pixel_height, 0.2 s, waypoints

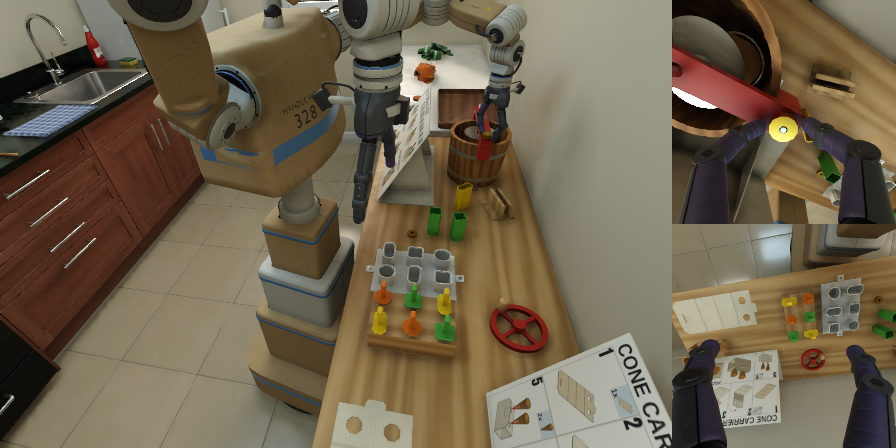R 41 307 447, 0 100 0, 39 0 92, 126, tips 0 -74 146, 0 74 147. L 439 536 1026, 0 100 -1, 33 -1 -94, 36, tips 0 27 146, 0 -26 146. Base. Camera 760, -4 65 76, 100 6 0

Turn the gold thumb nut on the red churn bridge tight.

R375183453500500500500i500500500 L487132224500500500501t500500500i500500500
